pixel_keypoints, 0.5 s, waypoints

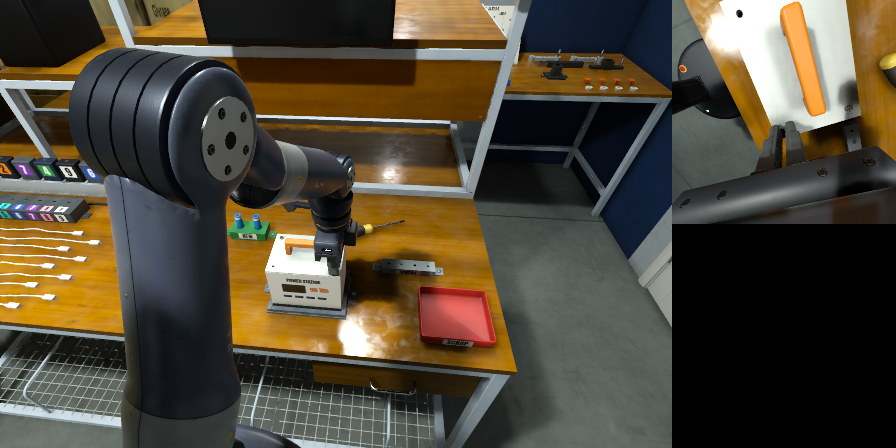R -4 84 730, 3 73 68, 15 -68 72, 8. Base. Camera 710, -3 -73 -68

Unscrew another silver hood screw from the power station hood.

R496495498502563508493558491 B500500500
